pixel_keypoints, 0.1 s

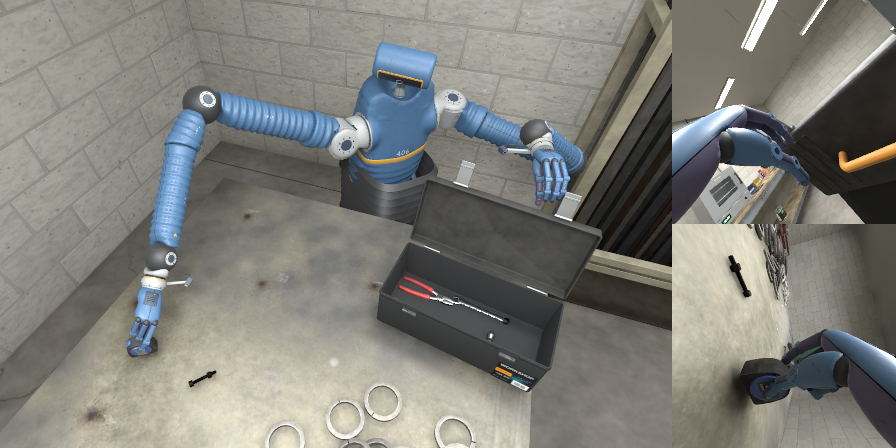R -543 324 1112, -44 85 28, 32 44 -84, 15, tips 15 22 146, 17 67 144, 7 37 66, -9 36 57. L 567 -70 1095, -6 100 -7, 7 8 99, 46, tips 15 -11 144, 23 -72 142, 6 -72 143, -10 -73 137. Camera 1086, -1 -69 -72

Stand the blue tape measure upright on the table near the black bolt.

R320623505307671499306678510t497525498i501467486m500500500r500500500 L706396500700463496709458504t500500500i500500500m500500500r500501500
